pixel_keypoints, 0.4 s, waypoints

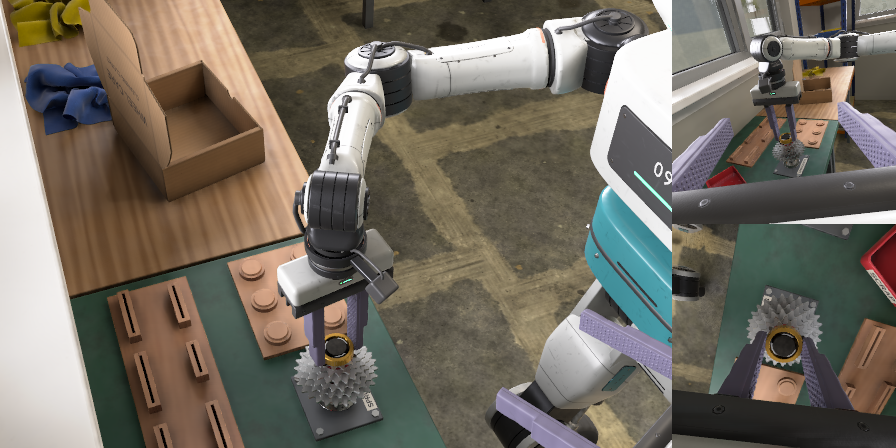R 0 153 1196, 0 69 73, -88 35 -32, 43. L 212 136 930, -71 -41 58, 70 -49 52, 128. Camera 1099, 0 -69 -73

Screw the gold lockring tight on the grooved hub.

R499588500528675494470684506 L824801500
